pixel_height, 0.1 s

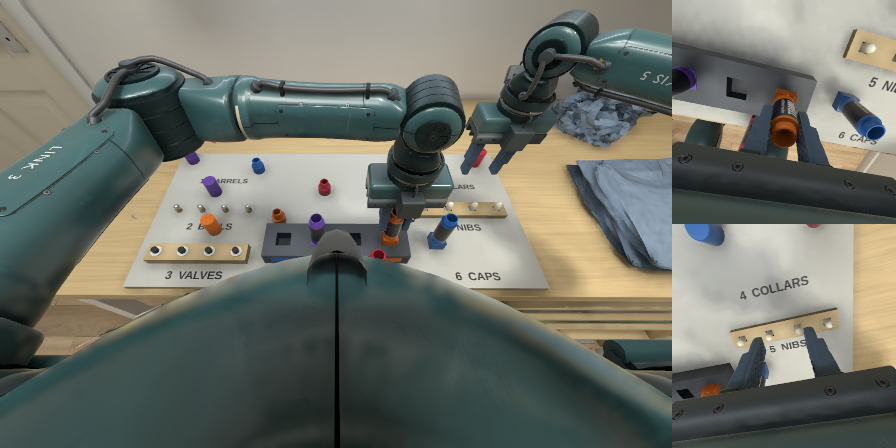R 280 359 362, 0 100 0, 100 0 0, 46. L 101 376 244, 1 100 0, 100 -1 0, 27. Base. Head 0 57. Camera 481, 0 84 54, 100 0 0

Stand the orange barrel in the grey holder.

R480166122 L392226089500500500473 B500500500
